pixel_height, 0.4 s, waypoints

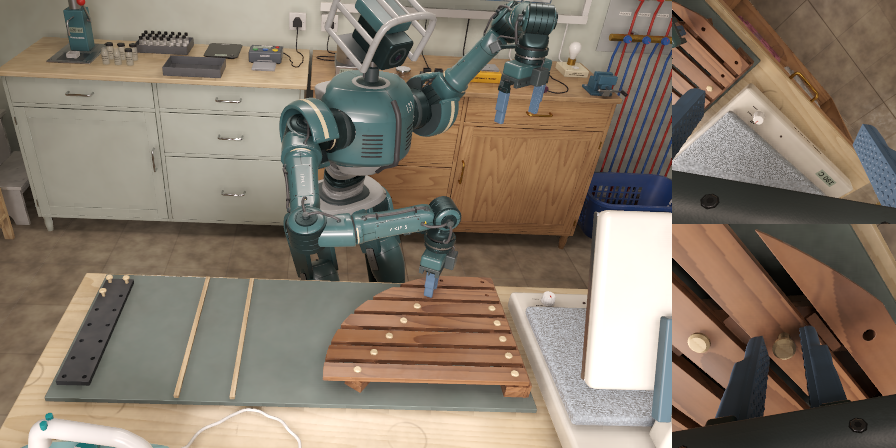R 273 880 1085, 0 100 0, 42 0 91, 25. L 443 501 1263, 0 100 0, 81 0 59, 110. Base. Camera 952, 3 55 84, 100 -5 0

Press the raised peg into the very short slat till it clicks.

R430283086 L516112451 B500500500
